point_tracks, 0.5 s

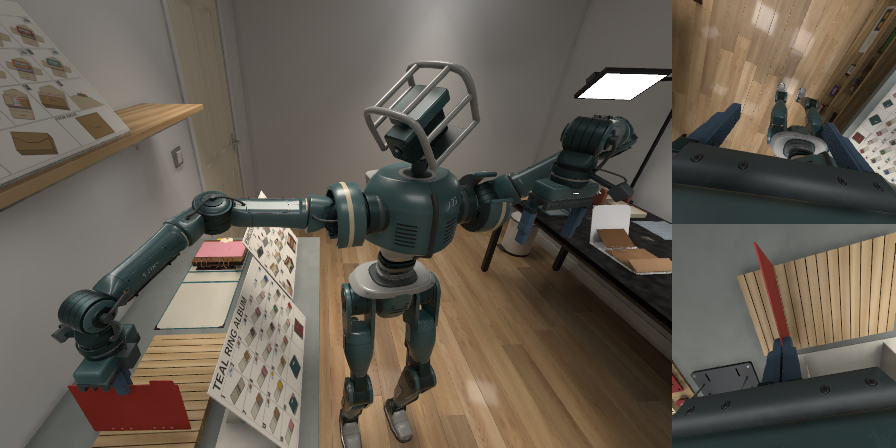R -426 327 607, -6 87 49, -5 -50 87, 0. L 448 22 646, -2 87 50, -97 10 -22, 110. Base. Camera 1649, 2 -87 -50
0: (104.7, 345.7, 0.548)
1: (120.5, 390.4, 0.598)
2: (126.1, 380.7, 0.616)
10: (566.5, 180.9, 0.587)
11: (518.6, 236.8, 0.632)
12: (568.5, 230.2, 0.660)
base: (0.000, 0.000, 0.000)

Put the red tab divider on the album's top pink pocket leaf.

0: (132.4, 303.4, 0.502)
1: (114.3, 351.2, 0.542)
2: (120.7, 341.7, 0.560)
10: (566.7, 181.0, 0.587)
11: (518.8, 236.8, 0.633)
12: (568.7, 230.3, 0.661)
